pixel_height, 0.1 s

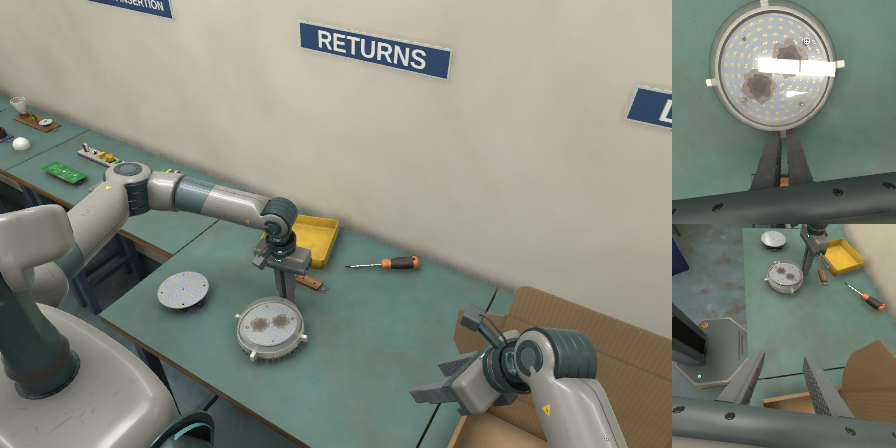R 148 702 460, -39 82 43, 74 0 68, 60. L -133 932 852, 0 100 0, -94 0 35, 9. Base. Camera 968, -1 63 78, 100 1 0

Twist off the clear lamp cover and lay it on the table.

R432380266500500500500 L276296033500468500491 B500500500
